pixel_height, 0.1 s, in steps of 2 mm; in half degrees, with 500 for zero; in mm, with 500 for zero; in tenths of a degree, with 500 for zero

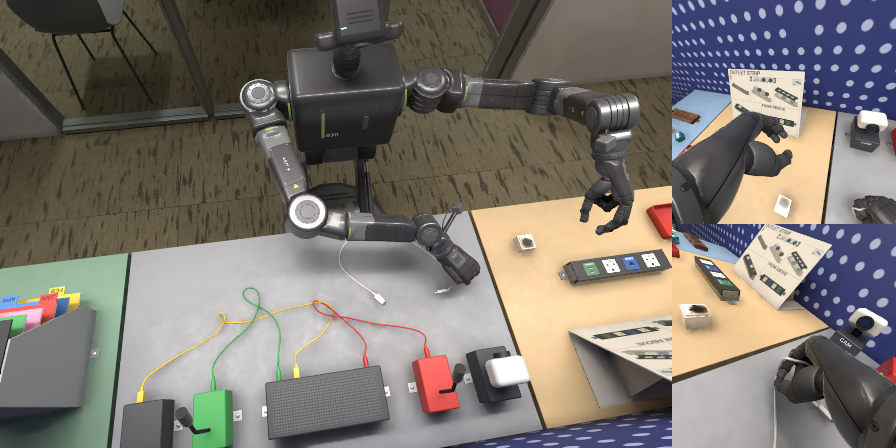R 390 998 348, 35 94 4, 66 -22 -72, 0, tips 16 41 124, 20 49 118, 5 36 72, -10 36 101, -19 34 60. L 566 716 375, -29 90 -32, -74 0 67, 23, tips 17 -47 122, 21 -85 126, 3 -85 125, -9 -33 67, -19 -34 60. Base. Camera 1851, 2 90 44, 100 -2 0

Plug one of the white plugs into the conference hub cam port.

R465270424500500499500t502512496i500489493m500499500l500501500 L585217568500500500499t500500500i500500501m500499500r500501500l500500500 B500500500
